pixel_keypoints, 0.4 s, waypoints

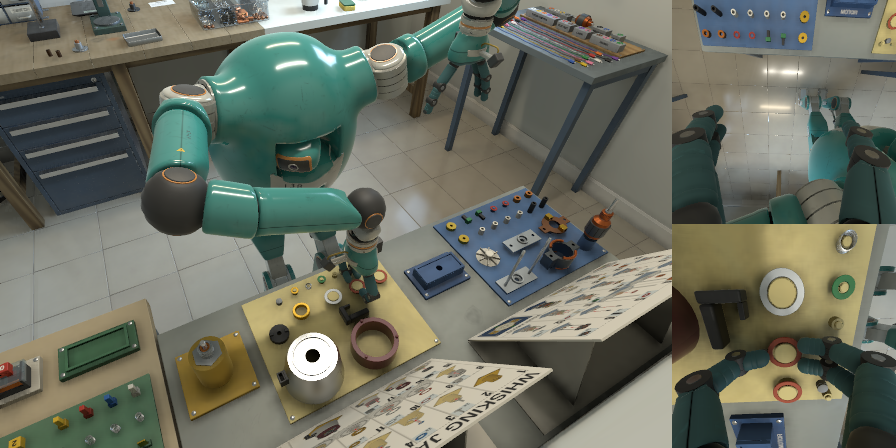R 46 136 841, -2 69 72, -47 -64 61, 27, tips 0 -23 129, 12 21 130, -12 21 130. L 268 -277 872, -1 69 73, -89 32 -32, 126, tips 0 75 145, 12 -74 147, -12 -74 147. Base. Camera 709, 1 -69 -72

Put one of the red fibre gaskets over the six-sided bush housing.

R510535449511599459504583449t500502499i500498499m500498499 L632232500
